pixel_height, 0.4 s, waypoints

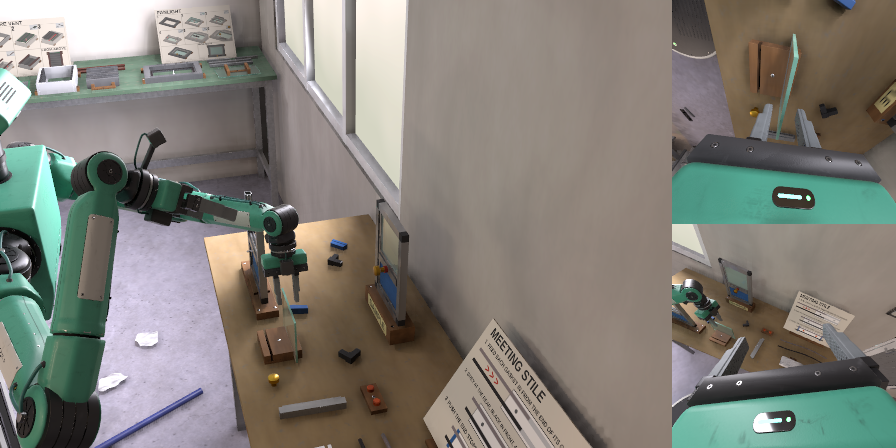R -222 619 1117, 75 54 39, 62 -36 -70, 110. L -134 1100 1532, 6 97 -25, 96 0 26, 34. Base. Camera 1253, 0 50 87, 100 1 0

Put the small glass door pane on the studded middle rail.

R211212635500500500500 L288306131500500500500 B500500500
